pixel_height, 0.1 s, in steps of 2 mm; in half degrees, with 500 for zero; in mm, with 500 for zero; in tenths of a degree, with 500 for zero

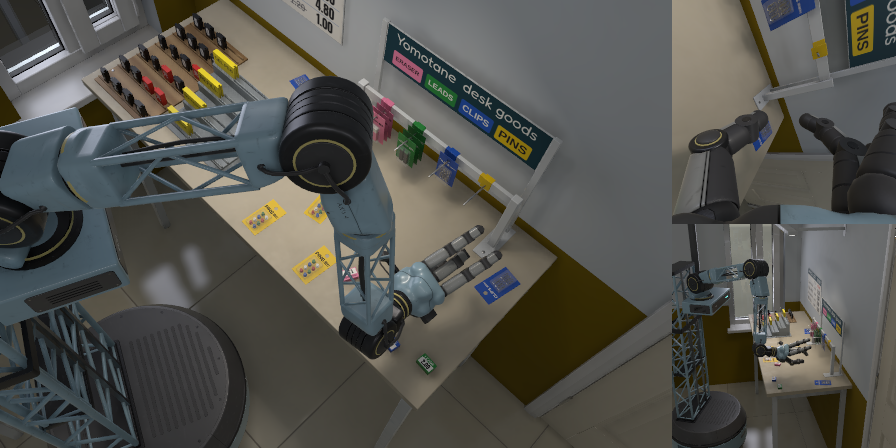R 289 1113 561, 68 29 67, 45 -89 -7, 42, tips 0 -34 176, 30 125 157, 0 31 178, -30 125 157. Base. Camera 2087, 3 86 50, 100 -4 0

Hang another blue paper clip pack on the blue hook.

R456269487473489489501t500500500i500500500m500500500r500500500 B500500500
